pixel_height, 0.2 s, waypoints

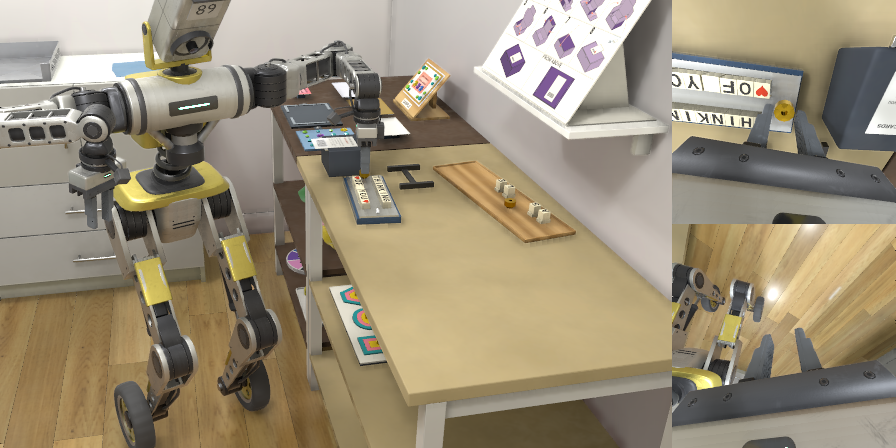R -473 689 1419, -11 99 7, -49 0 -87, 30. L 81 737 1837, 0 100 0, -2 0 100, 30. Base. Camera 792, 0 44 90, 100 -1 0

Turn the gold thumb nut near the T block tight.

R099217103 L364165056500447500501 B500500500
